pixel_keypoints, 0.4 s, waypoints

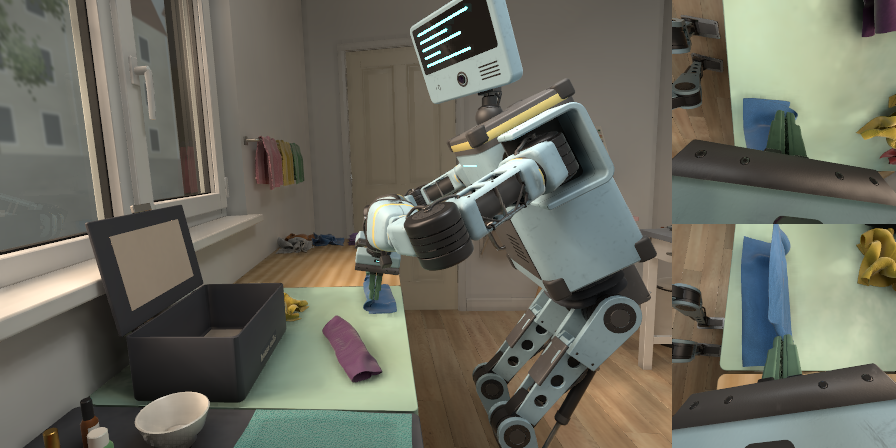R 108 149 1273, -14 89 -44, -97 -22 -14, 2. L 101 186 1062, -6 94 33, -99 -11 12, 2. Base. Camera 389, -5 -99 -14

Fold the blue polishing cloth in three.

R547527499541578500538576501 L555552498542611498547613500 B500500500
